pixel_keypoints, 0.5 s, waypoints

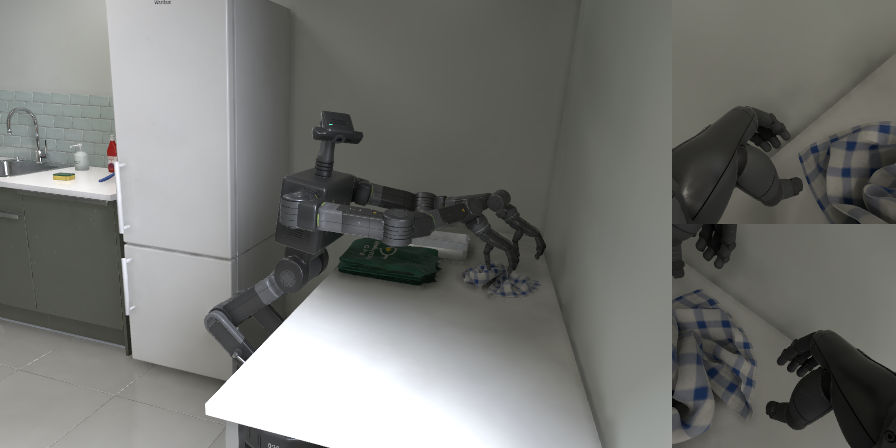R 549 145 1629, 5 97 23, 94 3 -33, 49, tips 14 14 124, 23 79 127, 3 78 126, -13 78 122, -29 81 110. L 700 111 1774, 6 97 22, -90 -4 44, 51, tips 14 -13 124, 23 -80 126, 3 -78 126, -13 -79 122, -29 -79 111. Base. Camera 1450, 4 -96 -26

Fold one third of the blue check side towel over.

R667521511652570512676575510t501497500i498505499m501505499r500506499l501504499 L694508501679553505703558501t501502501i498497500m501495500r500496499l501494498 B500500500
